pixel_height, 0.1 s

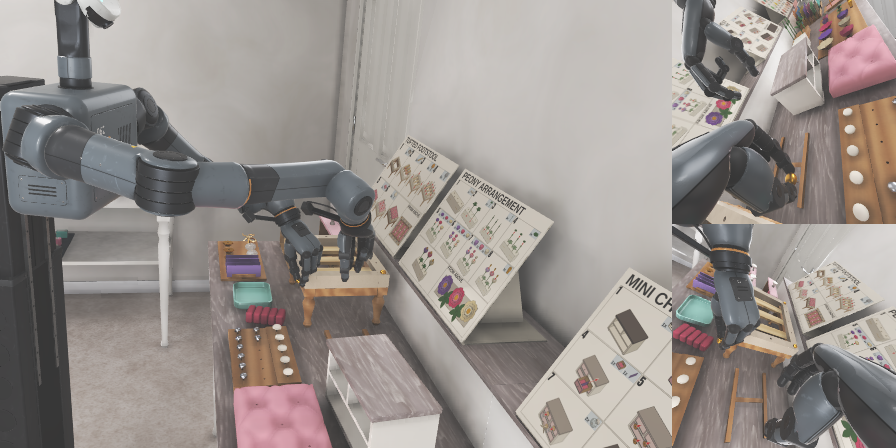R 70 506 1216, 0 100 0, 30 0 95, 42, tips 17 17 124, 26 76 124, 6 76 125, -13 40 66. L -36 591 1343, 6 100 7, -75 0 66, 2, tips 15 -33 123, 24 -57 125, 6 -45 64, -14 -42 57. Base. Camera 759, 3 32 95, 100 -8 0

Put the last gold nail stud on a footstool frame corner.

R349268253500500500501t500500500i500500500m500499500r500501499 L307262190500496500498t503491498i499511496m500500500r500500500 B500500500
